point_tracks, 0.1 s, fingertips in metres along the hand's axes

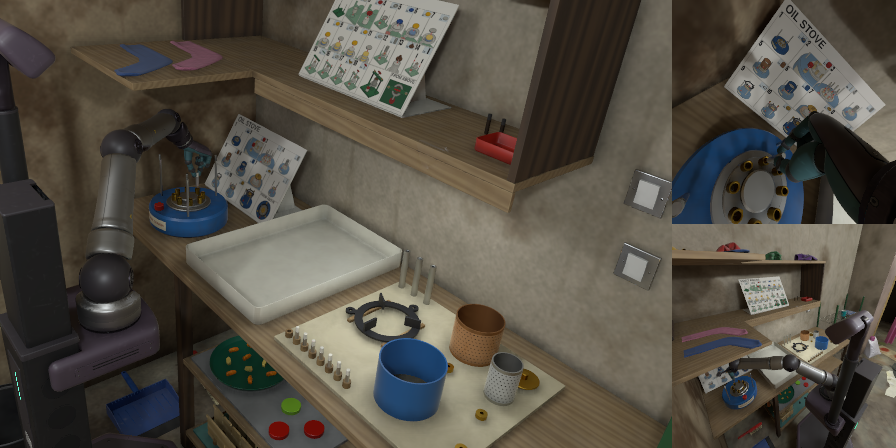R -469 -173 2057, -9 88 47, 69 -29 66, 0, tips 15 36 124, 16 55 126, 6 45 63, -11 43 56, -22 42 51. Base. Camera 1008, 9 -88 -46
0: (195.4, 138.3, 2.001)
1: (193.6, 172.5, 2.051)
2: (198.6, 171.1, 2.064)
3 thumb: (0.015, 0.036, 0.124)
4 index: (0.016, 0.055, 0.126)
5 middle: (0.006, 0.045, 0.063)
6 ring: (-0.011, 0.043, 0.056)
7 little: (-0.022, 0.042, 0.051)
base: (0.000, 0.000, 0.000)

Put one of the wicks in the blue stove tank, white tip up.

0: (196.8, 138.2, 2.001)
1: (194.9, 172.4, 2.051)
2: (199.9, 171.0, 2.065)
3 thumb: (0.017, 0.046, 0.121)
4 index: (0.018, 0.044, 0.122)
6 ring: (-0.010, 0.042, 0.056)
7 little: (-0.021, 0.041, 0.051)
